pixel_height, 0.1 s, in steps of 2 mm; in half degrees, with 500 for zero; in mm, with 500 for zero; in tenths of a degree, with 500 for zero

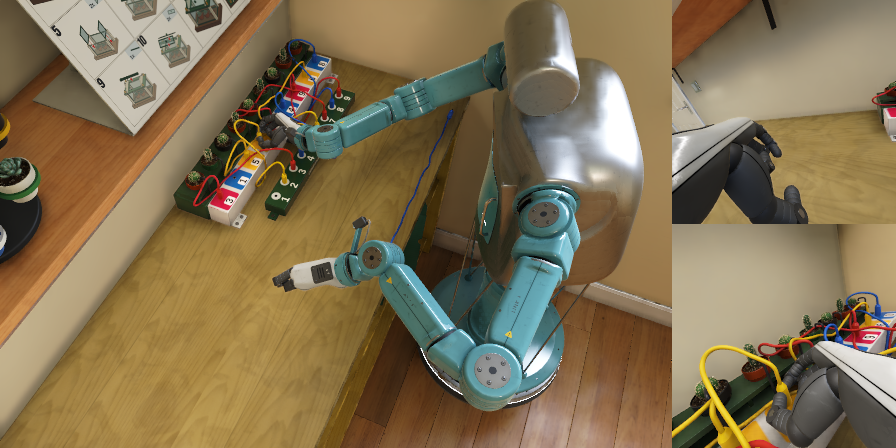R -205 1169 1113, -86 51 -8, -12 -5 99, 1, tips 20 36 106, 19 58 108, 7 46 63. L -77 1096 641, -32 89 32, 92 21 34, 28, tips 16 -17 107, 17 -76 108, 6 -44 74. Base. Camera 2035, 0 81 58, 100 0 0

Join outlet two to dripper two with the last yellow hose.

R257138433500500499499t498497500i499504498m500499508 L297280470500500500501t500500500i500500500m500500500 B500500500
